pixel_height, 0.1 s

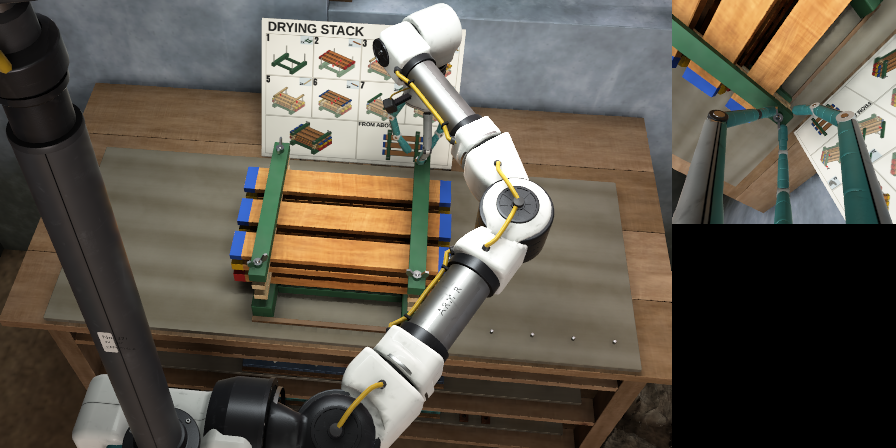R 146 1125 997, -1 100 -1, -8 1 100, 27, tips 0 -19 199, 18 11 200, -18 8 199. Base. Camera 1302, -1 81 59, 100 1 0

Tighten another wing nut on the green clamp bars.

R418149184500485500503t500508497i500500500m485488500 B500500500
